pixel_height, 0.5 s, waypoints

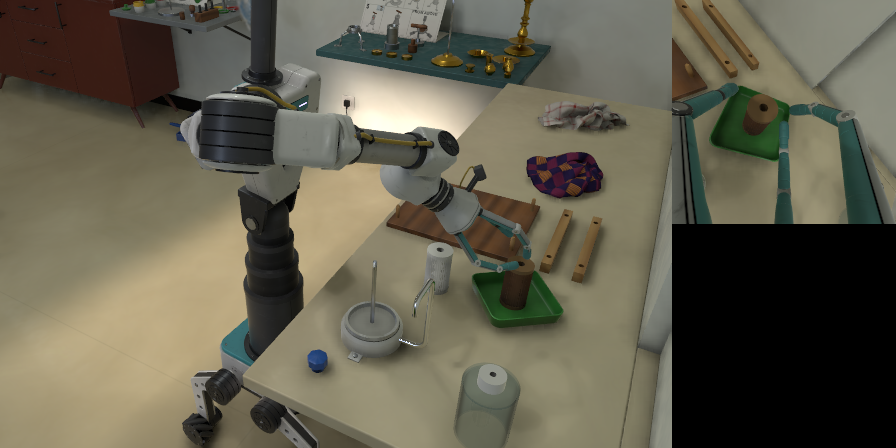R 352 661 896, 78 63 0, -1 1 -100, 60, tips 0 -78 200, 13 8 199, -14 8 199. Camera 806, 0 55 84, 100 0 0

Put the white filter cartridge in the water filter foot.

R439236157499475496500t500500500i499500500m499500500
